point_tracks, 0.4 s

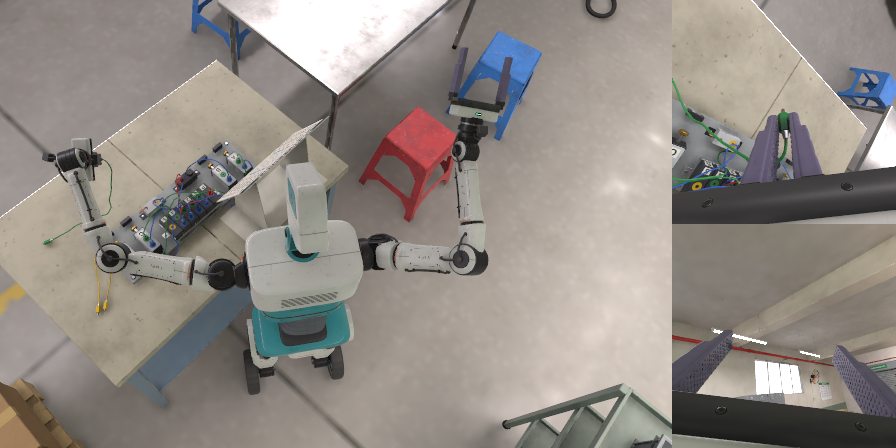R 405 -450 1526, 17 -96 -22, 94 9 32, 128. L -788 -212 1866, -13 -12 98, -4 -99 -13, 14. Base. Camera 1995, 10 -43 -90
0: (475.4, 101.0, 1.552)
1: (461.4, 50.8, 1.502)
2: (508.4, 61.2, 1.550)
10: (84.6, 159.0, 1.748)
11: (95.2, 153.3, 1.863)
12: (96.2, 163.7, 1.868)
base: (0.000, 0.000, 0.000)

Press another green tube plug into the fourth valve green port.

0: (475.4, 101.0, 1.553)
1: (461.4, 50.8, 1.503)
2: (508.4, 61.2, 1.551)
10: (111.5, 174.4, 1.795)
11: (126.2, 171.7, 1.914)
12: (127.3, 177.6, 1.916)
